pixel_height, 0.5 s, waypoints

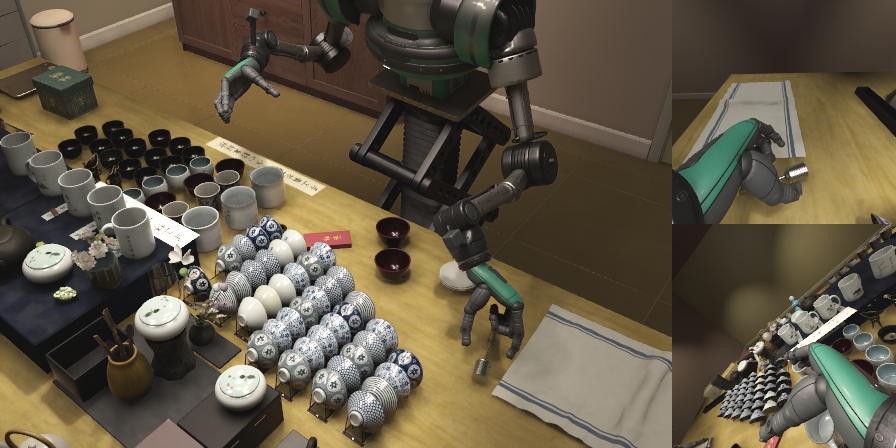R -208 672 1295, 45 24 -86, -90 11 -43, 96, tips 15 -12 123, 21 106 124, 4 106 125, -13 107 122, -28 104 102. L 234 859 751, -23 82 -53, -92 0 40, 39, tips 15 -9 124, 15 -84 125, 6 -44 75, -10 -40 66, -21 -39 59. Camera 920, -2 62 79, 100 3 0

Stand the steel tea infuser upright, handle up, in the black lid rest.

R249101248500500500500 L485352044500500500493t500495500i500506500m501500500r500500501l500500500
